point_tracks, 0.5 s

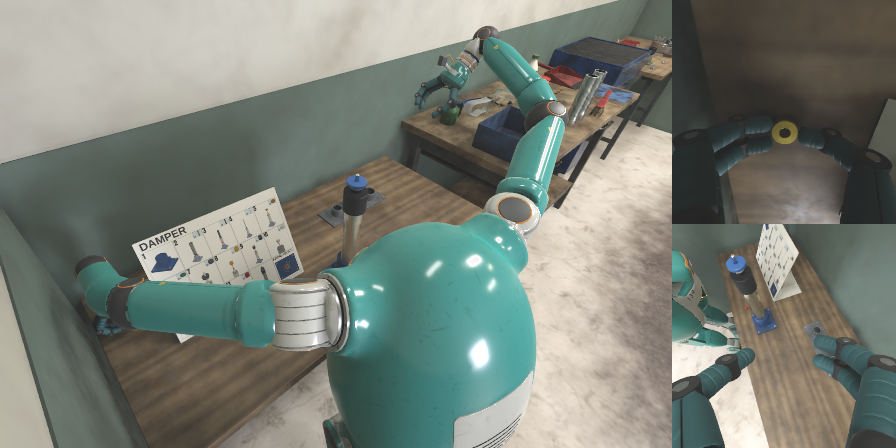R 270 -341 1068, -63 72 29, -39 -61 69, 62, tips 0 -40 139, 12 39 140, -12 39 140. L -598 287 1025, -4 75 66, 76 -41 51, 24, tips 0 22 129, 12 -19 130, -12 -19 130. Base. Camera 921, 5 -75 -66
0: (455.1, 74.2, 1.034)
1: (433.8, 113.9, 1.040)
2: (418.3, 103.0, 1.097)
3: (0.000, -0.040, 0.139)
4: (0.012, 0.039, 0.140)
5: (-0.012, 0.039, 0.140)
10: (109.5, 297.9, 0.946)
11: (133.2, 319.6, 1.036)
12: (116.8, 328.2, 1.013)
13: (0.000, 0.022, 0.129)
14: (0.012, -0.019, 0.130)
15: (-0.012, -0.019, 0.130)
base: (0.000, 0.000, 0.000)

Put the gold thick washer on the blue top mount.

10: (109.5, 297.9, 0.946)
11: (129.6, 321.5, 1.031)
12: (120.6, 326.2, 1.018)
13: (0.000, 0.016, 0.127)
14: (0.012, -0.014, 0.129)
15: (-0.012, -0.013, 0.129)
